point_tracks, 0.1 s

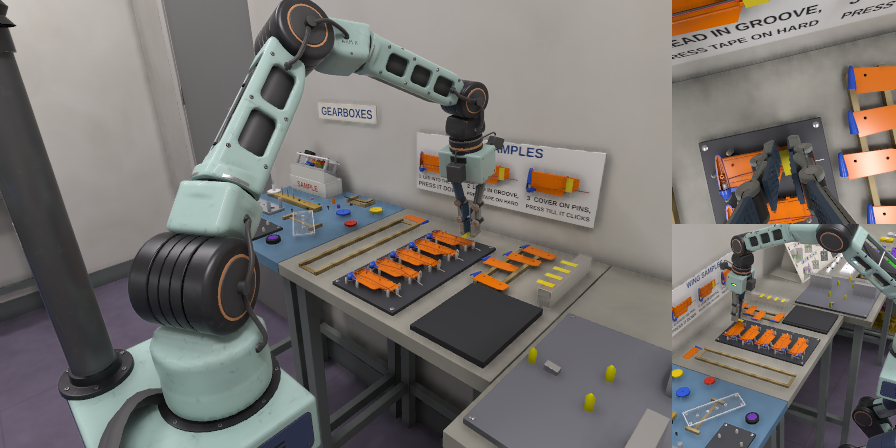R 294 4 924, 20 85 49, 69 23 -69, 12. Base. Camera 423, -7 -92 -38
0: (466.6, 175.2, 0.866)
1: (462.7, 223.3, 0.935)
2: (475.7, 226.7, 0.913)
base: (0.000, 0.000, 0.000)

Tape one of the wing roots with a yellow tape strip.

0: (464.9, 175.9, 0.869)
1: (462.0, 223.9, 0.937)
2: (473.8, 227.1, 0.916)
